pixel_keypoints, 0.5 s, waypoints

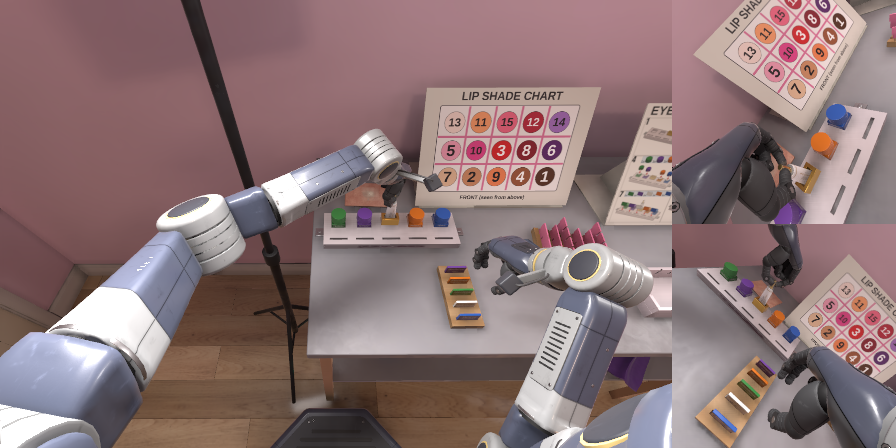R 309 106 629, 0 61 79, -19 -78 60, 43, tips 14 18 124, 23 76 125, 7 76 126, -10 40 66, -21 39 60. L 137 -59 748, -1 62 78, -50 68 -54, 0, tips 18 -36 106, 19 -55 108, 7 -44 69, -10 -40 61, -21 -40 54. Base. Head 0 53. Camera 662, 0 -60 -80

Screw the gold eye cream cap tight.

R678527500659599497643555503t499500500m500500500r500500499l500500500 L565403501553463506560460497t501486492i503513492m500500495r500499496l500499497 B500500500
